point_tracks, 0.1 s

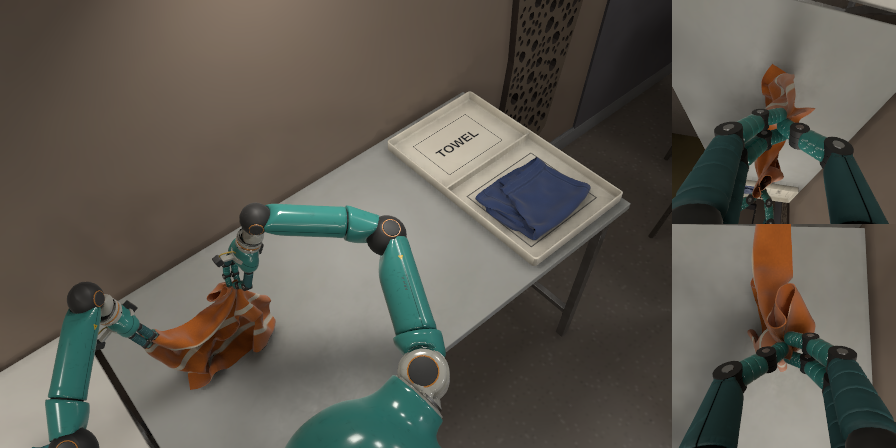R -247 146 1609, -30 67 68, -58 -69 43, 0, tips 0 -3 142, 12 8 145, -12 6 145. L -441 262 1542, 31 46 83, -70 -47 53, 0, tips 0 1 141, 12 -5 145, -12 -1 143. Base. Camera 2367, -7 -63 -77
0: (244.3, 251.1, 1.528)
1: (236.5, 285.6, 1.605)
2: (232.3, 279.6, 1.614)
3: (0.000, -0.003, 0.142)
4: (0.012, 0.008, 0.145)
5: (-0.012, 0.006, 0.145)
10: (117.5, 317.1, 1.442)
11: (145.1, 332.1, 1.547)
12: (149.8, 336.9, 1.537)
13: (0.000, 0.001, 0.141)
14: (0.012, -0.005, 0.145)
15: (-0.012, -0.001, 0.143)
base: (0.000, 0.000, 0.000)

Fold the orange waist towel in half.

0: (244.5, 250.9, 1.529)
1: (236.7, 285.4, 1.606)
2: (232.5, 279.5, 1.614)
3: (0.000, 0.010, 0.134)
4: (0.012, -0.007, 0.138)
5: (-0.012, -0.006, 0.139)
10: (117.6, 317.1, 1.443)
11: (145.2, 332.2, 1.548)
12: (149.9, 337.0, 1.537)
13: (0.000, -0.014, 0.131)
14: (0.012, 0.011, 0.136)
15: (-0.012, 0.010, 0.137)
